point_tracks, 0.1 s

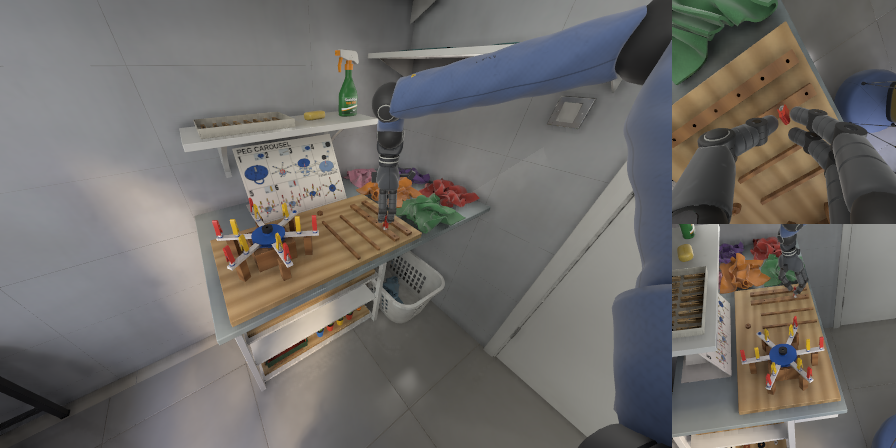R 169 -31 778, 5 85 52, -8 53 -85, 14, tips 0 -19 177, 15 17 178, -15 17 178. Base. Head -10 35. Camera 516, 0 -82 -58
0: (386.2, 181.3, 0.715)
1: (383.2, 211.7, 0.793)
2: (384.2, 216.5, 0.764)
3: (0.000, -0.019, 0.177)
4: (0.015, 0.017, 0.178)
5: (-0.015, 0.017, 0.178)
base: (0.000, 0.000, 0.000)
head: (-0.171, 0.610)

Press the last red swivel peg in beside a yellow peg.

0: (386.4, 181.6, 0.717)
1: (383.4, 211.9, 0.794)
2: (384.3, 216.6, 0.765)
3: (0.000, -0.019, 0.176)
head: (-0.169, 0.611)
